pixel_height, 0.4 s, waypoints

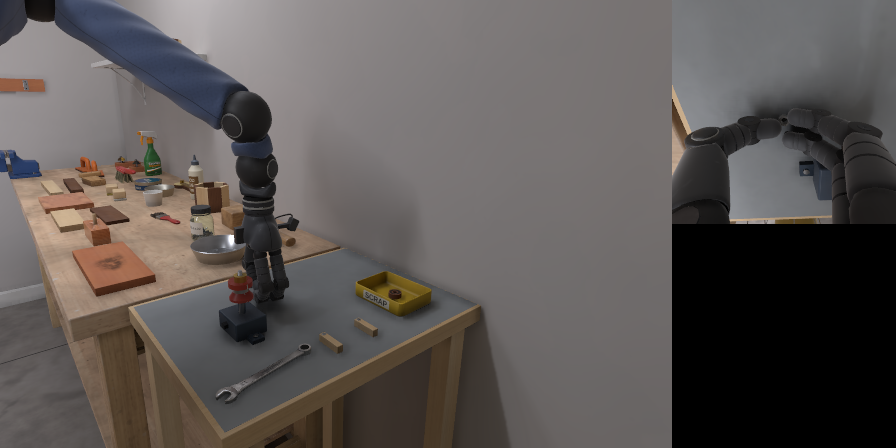R -146 394 784, 0 100 0, 52 0 -85, 3, tips 0 -15 159, 15 13 161, -15 9 159. Base. Camera 405, 0 29 96, 100 -1 0

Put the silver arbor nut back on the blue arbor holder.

R260270067500500500497t500505497i500494497m500499500 B500500500
